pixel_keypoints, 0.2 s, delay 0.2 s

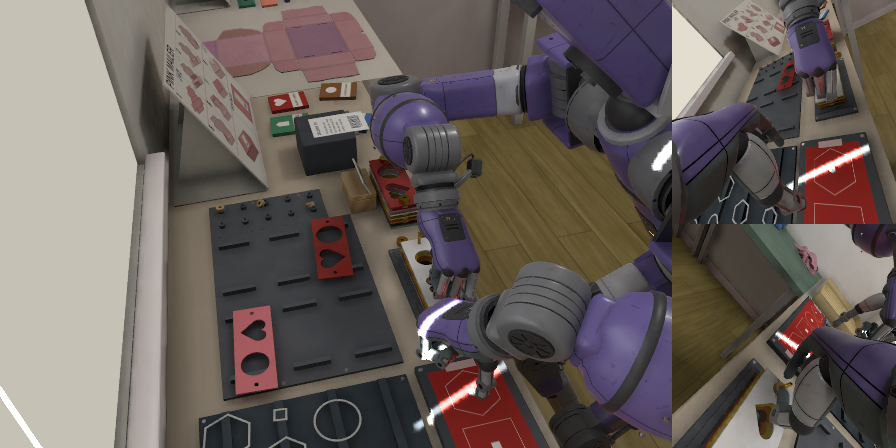R 163 110 916, -12 82 56, 34 56 -76, 8, tips 18 31 106, 18 63 108, 7 43 72, -10 40 64. L 145 174 751, 6 77 63, 62 47 -63, 46, tips 15 -5 125, 15 -88 126, 6 -43 74, -10 -40 66. Base. Camera 717, -7 -77 -63

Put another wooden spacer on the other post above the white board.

R604485503585572508591594503t500499500i500501500m500500501r500501502 L624609499t500499500i500500500m500500500r500500500 B500500500
